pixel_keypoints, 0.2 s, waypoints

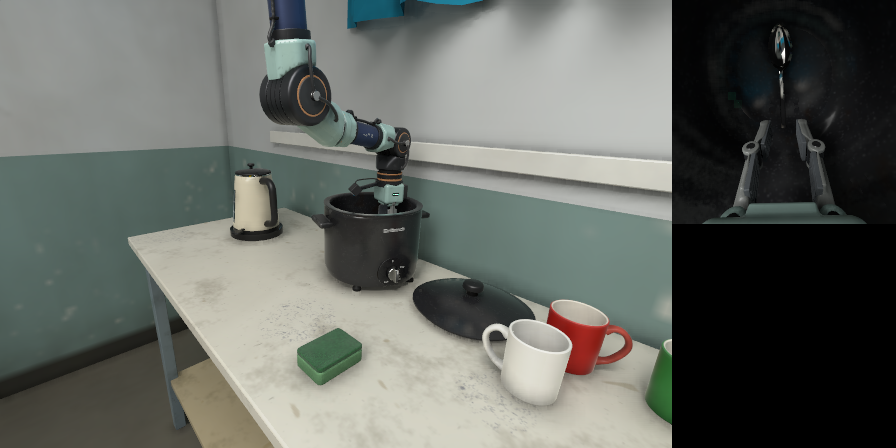R 133 21 882, -1 95 31, -34 -29 89, 31. Base. Camera 396, 1 -95 -31

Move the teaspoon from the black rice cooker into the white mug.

R551448502553518502544509502 B500500500
